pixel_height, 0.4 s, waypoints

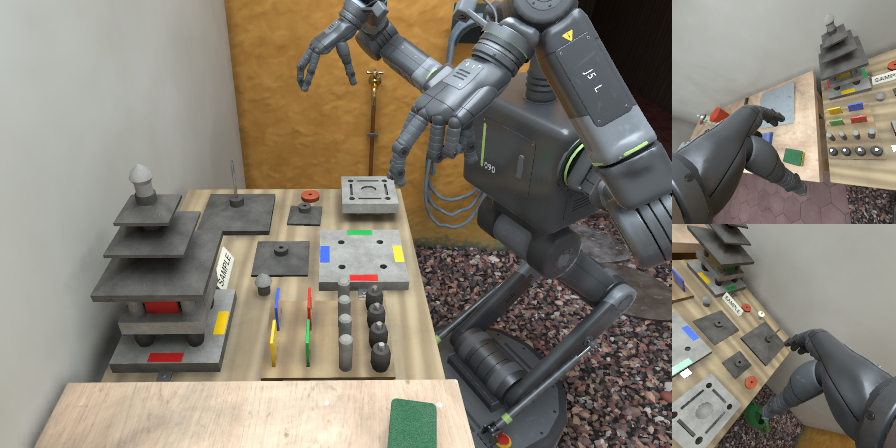R -15 378 1135, 1 100 0, -95 1 -31, 96, tips 15 -12 123, 21 106 124, 4 106 125, -13 107 122, -28 104 102. L 130 301 580, 0 100 0, 89 1 45, 96, tips 15 12 123, 24 -105 124, 6 -106 125, -10 -40 70, -22 -39 64. Base. Camera 700, 0 56 83, 100 0 0

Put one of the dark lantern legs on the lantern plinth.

R328083320t500500500i500500500m500500500r500500500 L428170383500505500485t500489501i500515501m500512500r500500496l501499496 B500501500
